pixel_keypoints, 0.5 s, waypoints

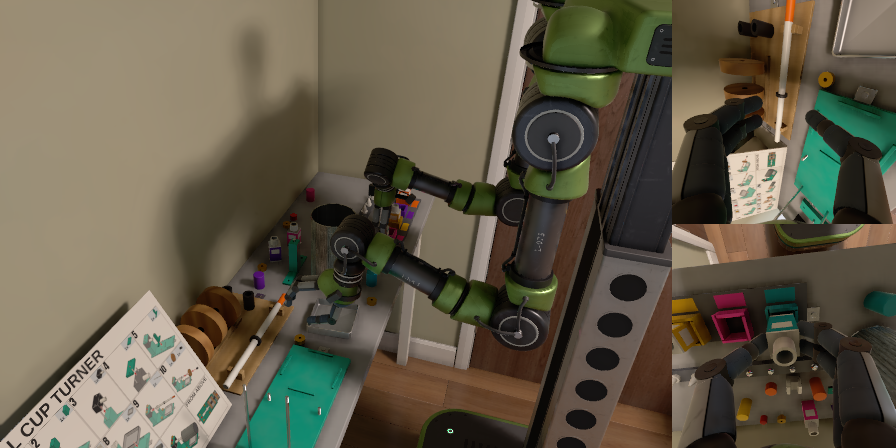R 132 15 1620, -2 86 50, -32 47 -82, 27, tips 0 -23 144, 12 21 147, -12 21 147. L -73 185 1254, -69 48 55, 66 72 20, 47, tips 0 33 145, 12 -31 147, -12 -31 147. Base. Camera 1751, 2 -85 -53

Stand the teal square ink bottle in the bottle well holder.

R548457506546508501544516508t500513495i500488496m500488496 L503591500477642500454607499t500500500i500499500m500499500
